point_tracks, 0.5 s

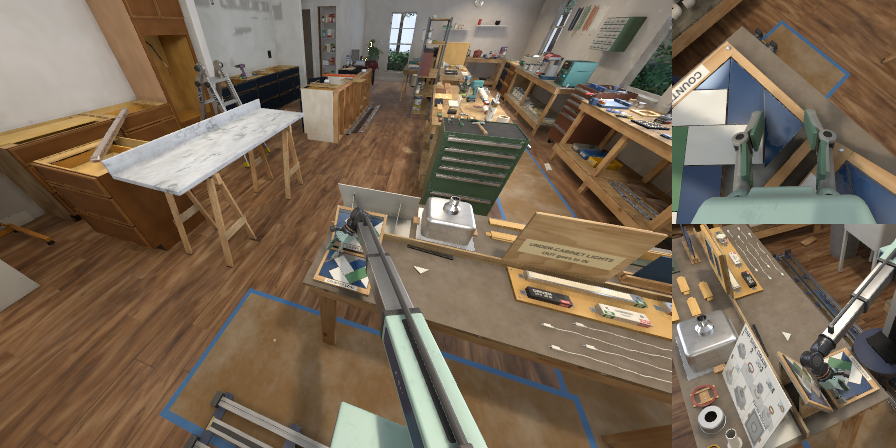R -21 138 1119, -58 76 29, -45 -60 67, 51. Base. Camera 1685, 0 -75 -66
0: (345.2, 232.6, 1.084)
1: (334.1, 255.5, 1.095)
2: (327.8, 245.8, 1.143)
base: (0.000, 0.000, 0.000)

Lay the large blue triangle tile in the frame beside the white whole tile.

0: (344.6, 234.0, 1.084)
1: (333.0, 256.2, 1.098)
2: (327.7, 247.8, 1.139)
